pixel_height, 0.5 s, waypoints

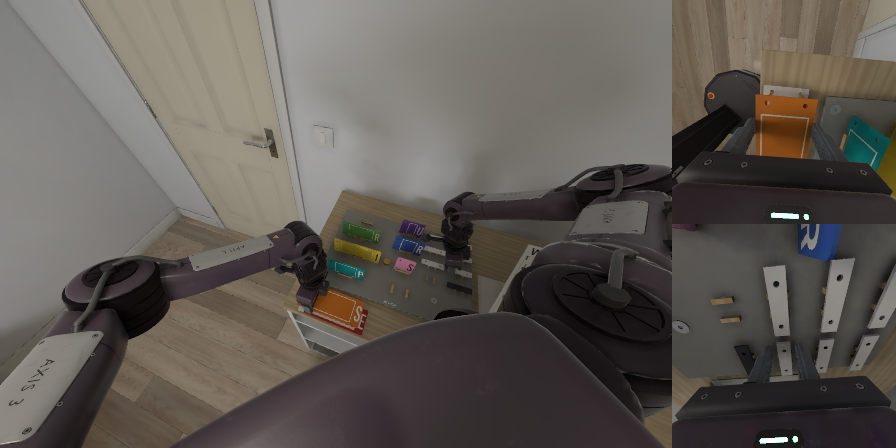R 410 718 371, 28 95 -10, 35 0 94, 32. L -65 682 252, 0 100 0, 36 0 93, 79. Base. Head -26 52. Camera 753, 0 79 62, 100 0 0

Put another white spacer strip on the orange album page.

R450267030500500501500 L313295070501500500490 B500499500
